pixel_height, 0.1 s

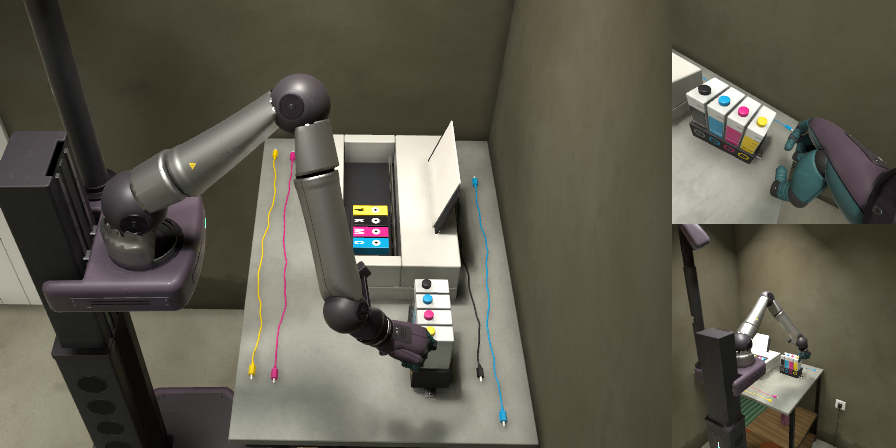R 131 1271 855, 0 98 18, 100 0 -2, 14, tips 17 27 107, 18 67 107, 6 44 74, -10 40 66, -21 39 60. Base. Camera 1448, 0 73 69, 100 0 0

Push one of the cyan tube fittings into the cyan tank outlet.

R405354174500499501501t500500500i500500500m500500500r500500500l500501500 B500500500
